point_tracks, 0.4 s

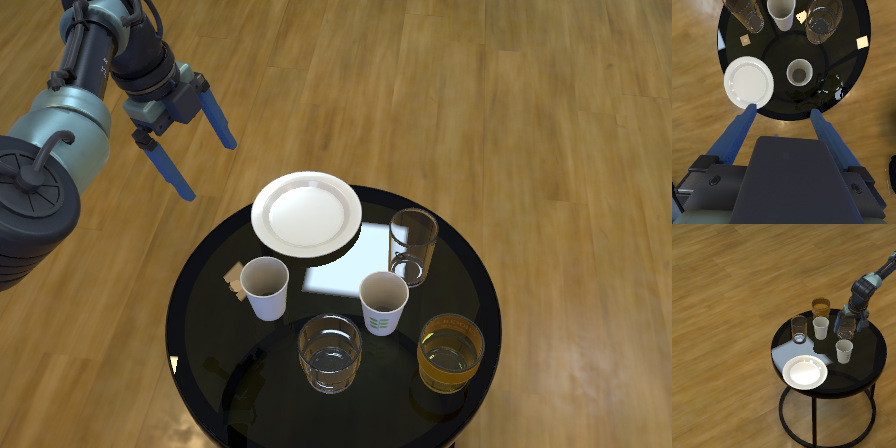R -165 -75 808, 27 59 76, -51 76 -41, 80. Camera 1336, -1 -61 -79
0: (161.3, 94.4, 0.717)
1: (228.6, 136.9, 0.829)
2: (182.4, 193.3, 0.788)

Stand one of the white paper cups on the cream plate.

0: (161.1, 124.3, 0.725)
1: (230.6, 157.5, 0.836)
2: (202.3, 219.7, 0.787)
